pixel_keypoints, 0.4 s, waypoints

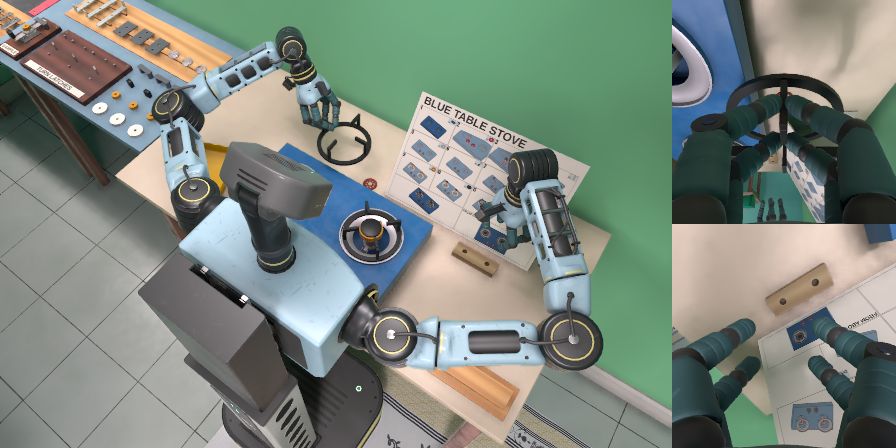R 358 17 1101, 3 53 85, -40 -77 49, 43, tips 18 -30 131, 19 30 131, -19 29 131, -19 -29 131. L -22 -255 1295, 36 68 63, 60 -69 40, 0, tips 18 8 130, 19 -8 130, -19 -8 131, -19 8 131. Base. Camera 1120, -3 -53 -85

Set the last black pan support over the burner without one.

R679463500673529499654491501t500500500i500499500m500499500r500500500 L445293458461361451453366454t500486493i500523487m500526484r500474484 B500500500
